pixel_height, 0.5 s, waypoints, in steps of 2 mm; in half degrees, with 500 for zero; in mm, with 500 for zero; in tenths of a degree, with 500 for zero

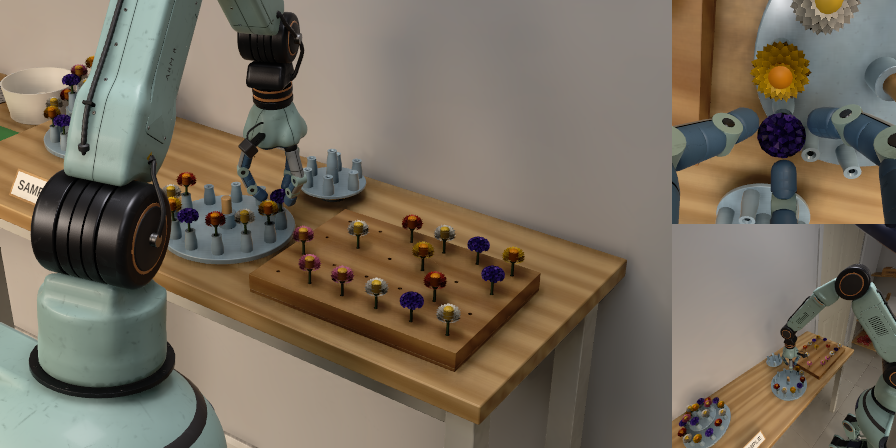R -94 787 1535, 2 100 3, -61 -1 79, 36, tips 0 -27 146, 22 13 147, -22 13 147. Base. Camera 1713, 0 48 88, 100 1 0

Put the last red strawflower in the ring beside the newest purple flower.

R284176476499500500503t500499500i502501500m498501500 B500500500
